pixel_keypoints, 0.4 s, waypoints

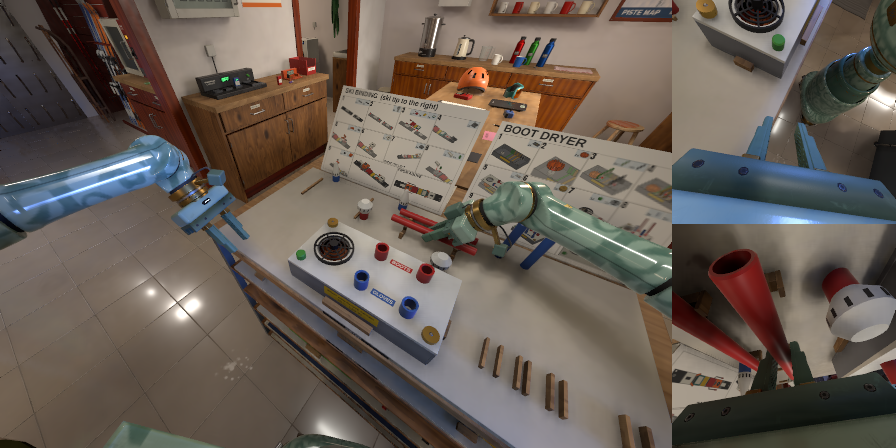R 247 27 594, -49 33 80, -58 56 -59, 19. L -224 38 509, 50 75 43, -38 64 -67, 32. Base. Camera 493, 0 -72 -70

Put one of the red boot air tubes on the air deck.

R658395268606449297604457309 L360461500 B500500500
